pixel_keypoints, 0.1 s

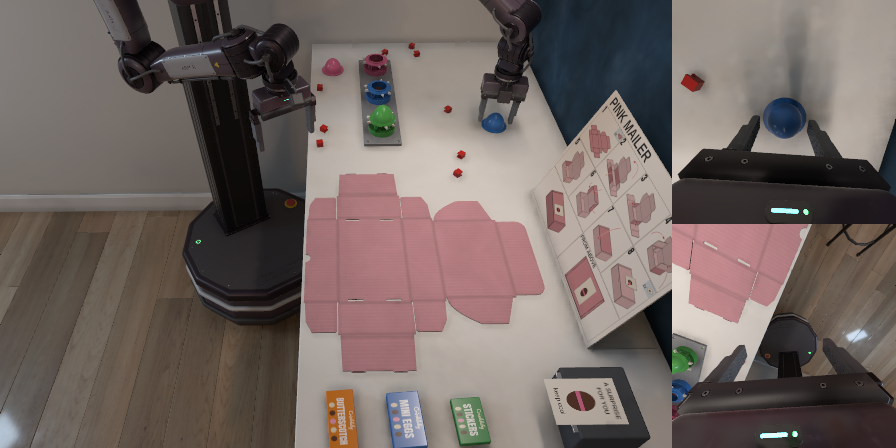R -109 -192 1115, 0 66 75, -86 38 -33, 110. L 435 -290 1406, 1 66 75, 99 12 -11, 68. Base. Camera 1698, -1 -66 -75

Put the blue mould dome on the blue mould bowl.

R445296500 L667289506673347506640343506 B500500500
